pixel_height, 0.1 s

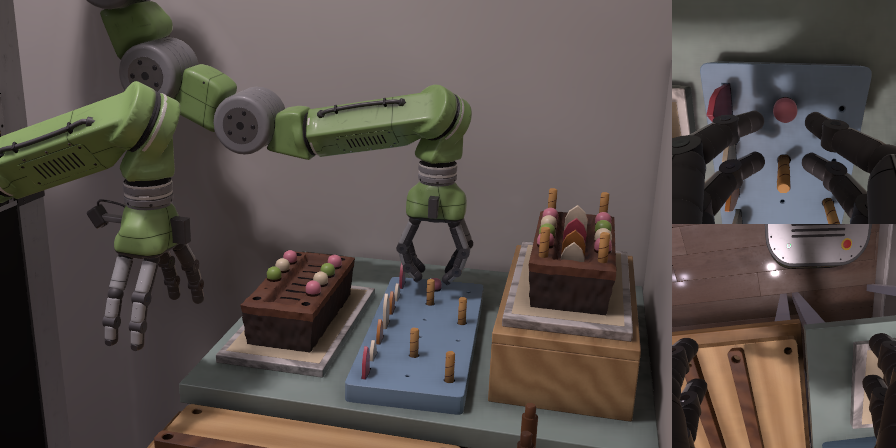R -231 470 1031, 0 100 0, 36 0 93, 126, tips 18 -74 147, 18 74 147, -18 74 147, -18 -74 147. L 157 520 1307, 0 100 0, 97 0 -23, 31, tips 18 23 147, 18 -23 147, -18 -23 146, -18 23 147. Base. Camera 587, 0 32 95, 100 0 0

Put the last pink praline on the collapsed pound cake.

R156312117500500500500 L432280048500500500499t500500500i500500500m500500500r500500500 B500500500
